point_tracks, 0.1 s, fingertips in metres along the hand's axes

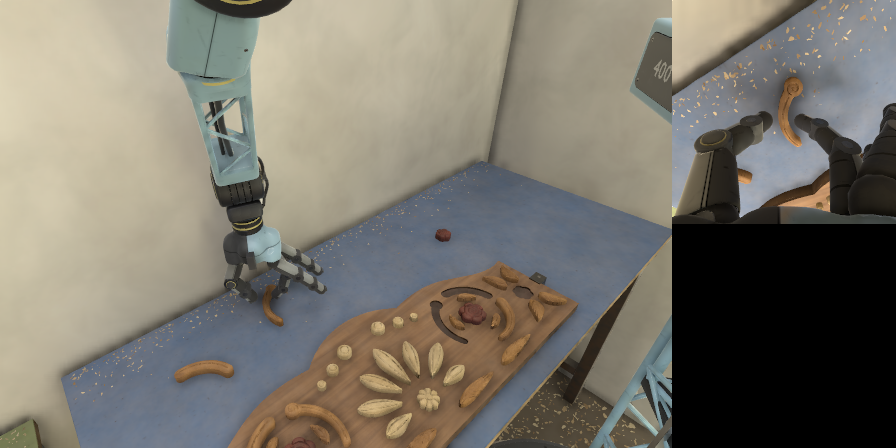R -158 149 885, 7 82 57, 99 -14 8, 29, tips 0 -28 175, 30 124 157, 0 24 178, -30 125 157. Base. Camera 661, -4 -82 -56
0: (252.8, 248.2, 0.816)
1: (251.8, 292.7, 0.883)
2: (274.0, 289.3, 0.887)
3 thumb: (0.000, -0.028, 0.175)
4 index: (0.030, 0.124, 0.157)
5 middle: (0.000, 0.024, 0.178)
6 ring: (-0.030, 0.125, 0.157)
base: (0.000, 0.000, 0.000)

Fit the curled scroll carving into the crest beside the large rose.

0: (253.3, 252.9, 0.823)
1: (253.7, 296.3, 0.890)
2: (272.9, 293.5, 0.893)
3 thumb: (0.000, -0.026, 0.175)
4 index: (0.030, 0.123, 0.158)
5 middle: (0.000, 0.021, 0.177)
6 ring: (-0.030, 0.123, 0.158)
